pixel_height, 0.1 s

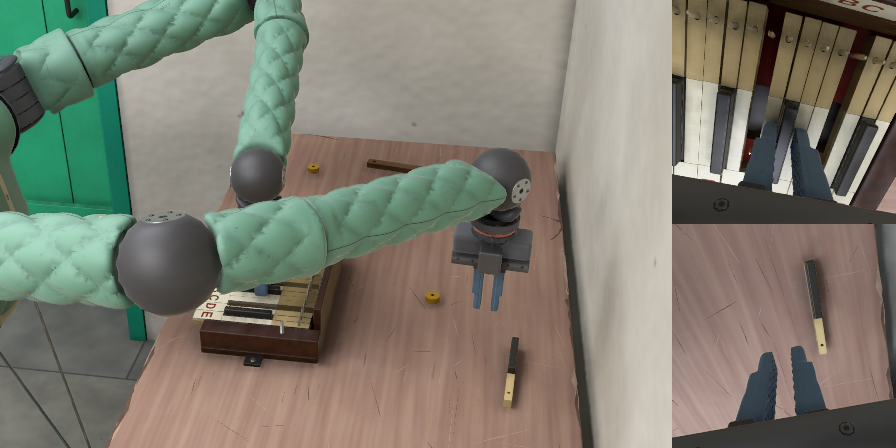R 231 881 1198, 0 100 0, 98 0 -22, 15. L -117 965 1353, 0 100 -1, -14 0 -99, 15. Base. Camera 1024, 0 53 85, 100 -1 0

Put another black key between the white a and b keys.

R485299143 L262281064500500500510 B500500500
